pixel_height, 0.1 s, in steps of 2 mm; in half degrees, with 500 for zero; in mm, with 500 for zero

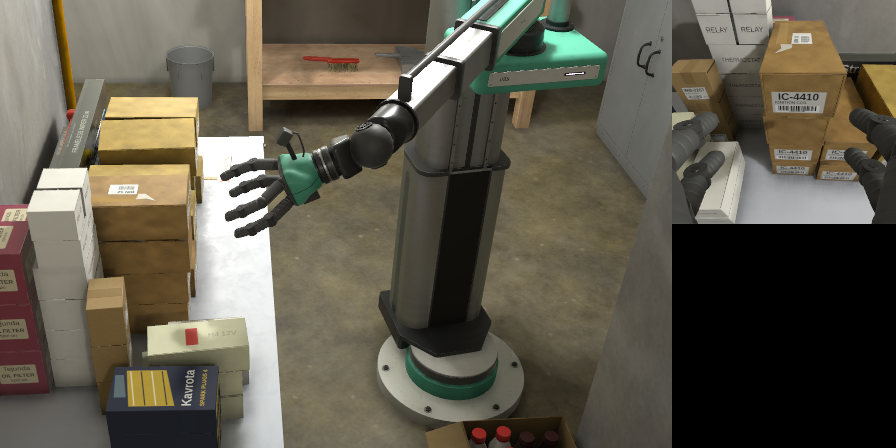R -136 761 1180, -91 39 -16, -17 0 99, 105, tips 18 -61 147, 18 60 147, -18 60 147, -18 -61 147. Camera 1962, 2 56 83, 100 -4 0

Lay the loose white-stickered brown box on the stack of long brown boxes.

R235202600500500500501t500499500i500500500m500500500r500499500
